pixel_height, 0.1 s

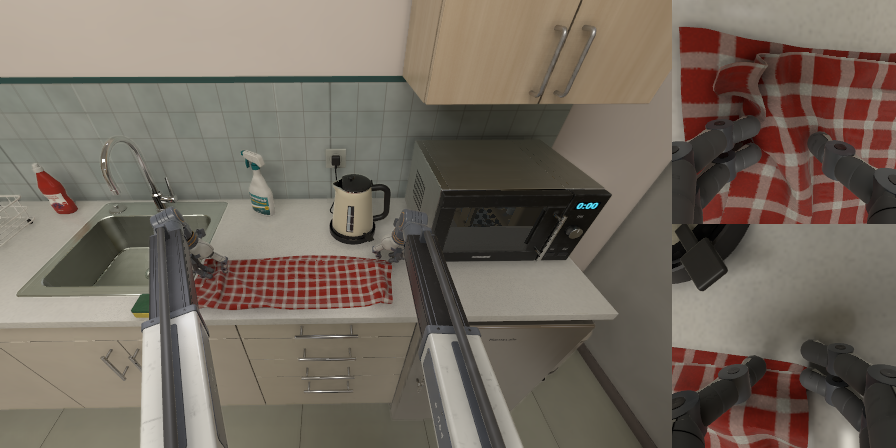R 173 739 725, -16 92 36, 99 17 0, 25, tips 0 -22 145, 12 21 147, -12 19 146. L -393 739 657, 26 96 12, 96 -26 2, 35, tips 0 27 146, 12 -26 146, -12 -25 146. Camera 763, 0 63 77, 100 0 0

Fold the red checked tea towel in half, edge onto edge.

R385255024500500500513t500495500i500506500m500511501 L216270023500500500504t500500500i500498501m500494502
